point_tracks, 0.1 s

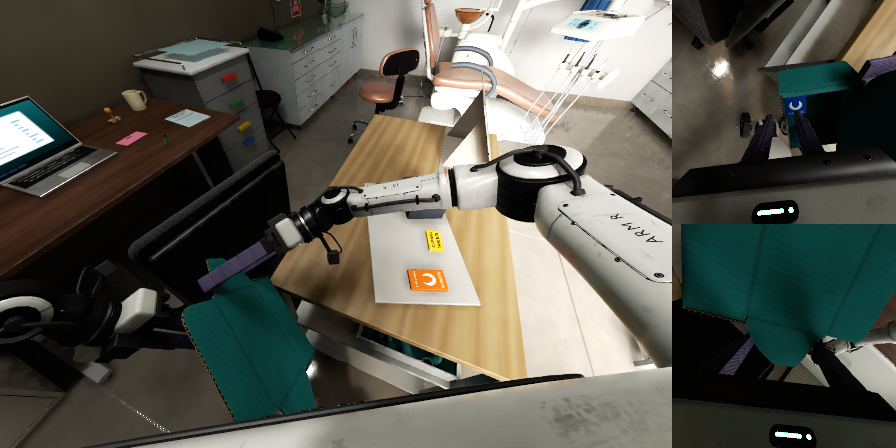R -212 100 426, -84 53 -9, 6 -7 -100, 109. L -280 233 467, 42 50 76, 80 -60 -5, 40. Base. Head -7 50. Camera 1333, 0 -65 -76
0: (278.1, 241.5, 0.437)
1: (236.4, 270.6, 0.491)
2: (206.3, 281.9, 0.362)
10: (138.4, 326.3, 0.376)
11: (211.9, 326.5, 0.466)
12: (189.7, 343.0, 0.468)
base: (0.000, 0.000, 0.000)
head: (-0.121, 0.869)

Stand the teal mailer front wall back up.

0: (278.5, 241.5, 0.438)
1: (236.5, 270.6, 0.490)
2: (207.8, 281.7, 0.366)
10: (139.2, 326.5, 0.377)
11: (212.5, 326.5, 0.467)
12: (190.5, 342.9, 0.470)
